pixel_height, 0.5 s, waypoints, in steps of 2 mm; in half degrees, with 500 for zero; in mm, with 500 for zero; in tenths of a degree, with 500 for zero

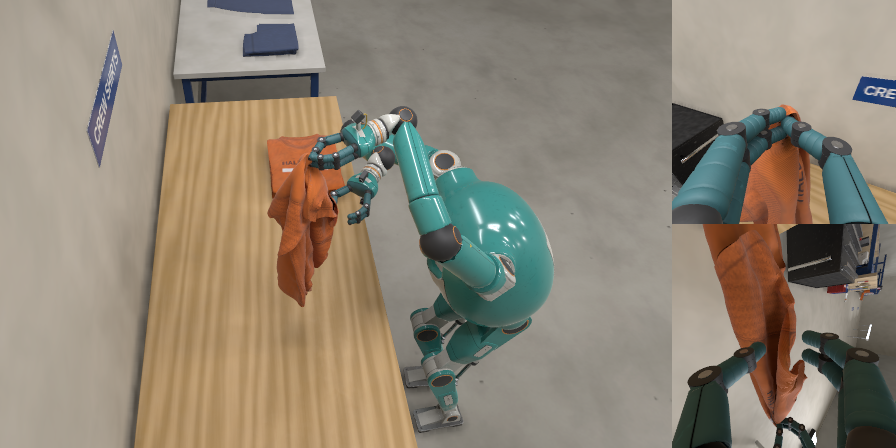R 52 1143 1147, -51 14 -85, 86 1 -51, 39, tips 0 -29 145, 12 28 147, -12 28 147. L -24 870 1051, -88 13 -46, -46 -1 89, 0, tips 0 5 146, 12 -6 147, -12 -3 146. Base. Camera 2375, 2 72 70, 100 -3 0

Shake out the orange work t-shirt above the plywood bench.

R334226612500500500501t500500500i500500499m500500499 L313157752500500500501t500471481i500524486m500522487 B500499500
